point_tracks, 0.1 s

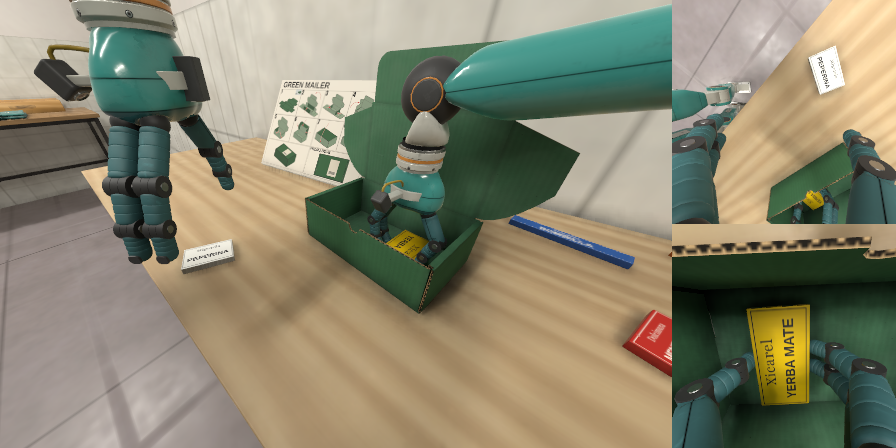R 112 44 390, -1 84 55, -68 -41 61, 54, tips 0 -38 146, 12 33 147, -12 33 147. L -154 -21 249, 0 85 53, 1 -53 85, 126, tips 0 75 145, 12 -74 147, -12 -74 147. Base. Head 0 33. Camera 270, 0 -84 -55
0: (412.7, 183.9, 0.325)
1: (418.1, 258.8, 0.368)
2: (381.9, 238.6, 0.413)
3: (0.000, -0.038, 0.146)
4: (0.012, 0.033, 0.147)
5: (-0.012, 0.033, 0.147)
10: (149.0, 74.1, 0.185)
11: (224.8, 179.5, 0.311)
12: (149.8, 244.0, 0.187)
13: (0.000, 0.075, 0.145)
14: (0.012, -0.074, 0.147)
15: (-0.012, -0.074, 0.147)
base: (0.000, 0.000, 0.000)
head: (0.000, 0.577)

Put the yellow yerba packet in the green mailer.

0: (412.7, 183.8, 0.325)
1: (419.6, 259.6, 0.366)
2: (380.7, 237.9, 0.414)
3: (0.000, -0.041, 0.146)
4: (0.012, 0.037, 0.147)
5: (-0.012, 0.037, 0.147)
10: (148.8, 74.0, 0.185)
11: (224.7, 179.6, 0.310)
12: (149.6, 244.2, 0.187)
